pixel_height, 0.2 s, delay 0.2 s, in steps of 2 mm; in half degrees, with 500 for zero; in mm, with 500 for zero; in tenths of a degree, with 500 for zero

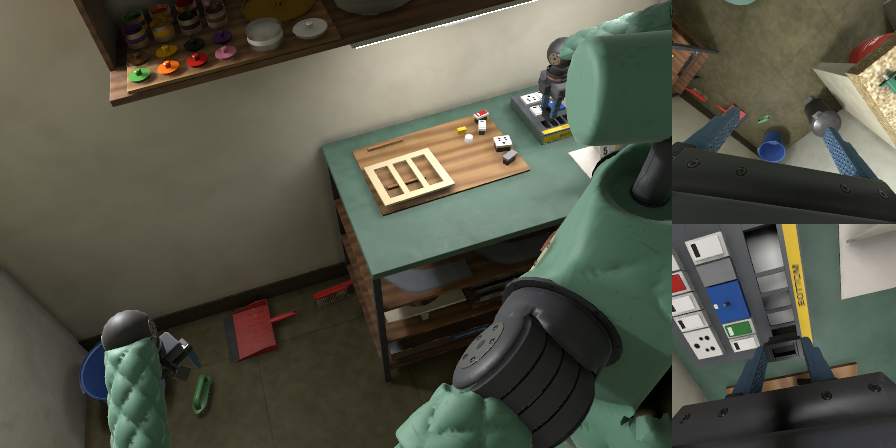R 552 1150 1387, -1 100 0, 27 1 -96, 45. L -455 981 441, 0 100 0, -65 0 -76, 110. Base. Camera 2076, -9 76 64, 99 12 0

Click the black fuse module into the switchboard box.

R548110459501501500490 L172384547500500500500 B500500500
